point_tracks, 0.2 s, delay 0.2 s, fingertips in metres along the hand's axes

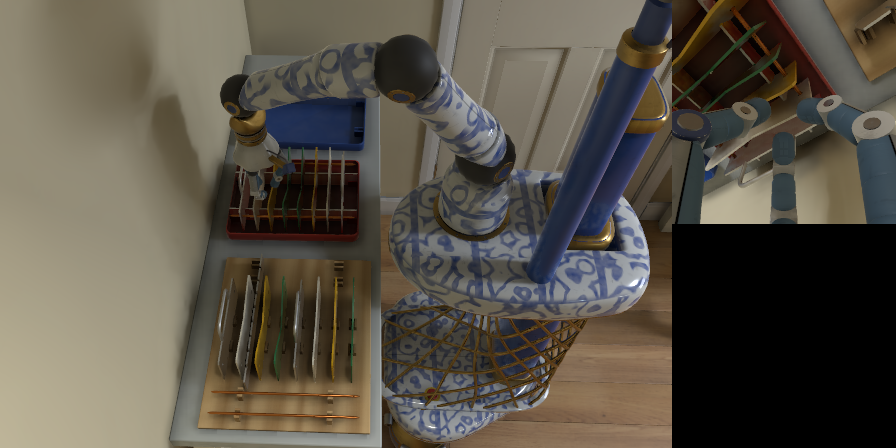R -149 -81 1294, 7 57 82, -94 32 -15, 23, tips 0 -20 146, 17 10 146, -17 9 146. Base. Camera 1143, -2 -60 -80
0: (253.6, 145.2, 1.196)
1: (273.5, 180.9, 1.297)
2: (253.9, 187.2, 1.290)
3 thumb: (0.000, -0.020, 0.146)
4 index: (0.017, 0.010, 0.146)
5 middle: (-0.017, 0.009, 0.146)
base: (0.000, 0.000, 0.000)

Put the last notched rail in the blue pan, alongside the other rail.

0: (238.8, 181.2, 1.144)
1: (262.0, 218.3, 1.240)
2: (240.8, 220.5, 1.241)
4 index: (0.017, 0.009, 0.146)
